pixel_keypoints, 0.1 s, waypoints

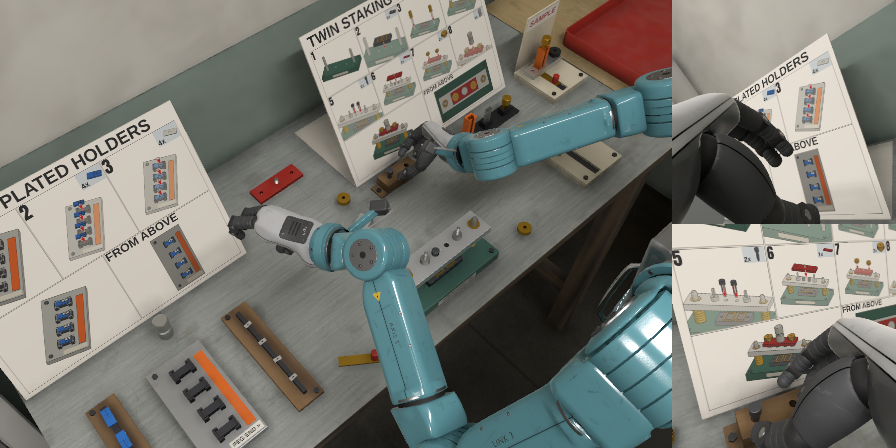R 123 -112 1241, -58 44 68, 7 -81 59, 24, tips 15 20 124, 15 74 125, 6 44 74. L -109 21 1026, -40 22 89, 85 45 27, 49, tips 15 -15 124, 21 -79 125, 4 -79 125. Base. Camera 1006, -2 -59 -81

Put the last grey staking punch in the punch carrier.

R611353503565421501565391504t500500500i500500500m500500500 L454492500448535500405502499t500500500i500500500m500500500 B500500500
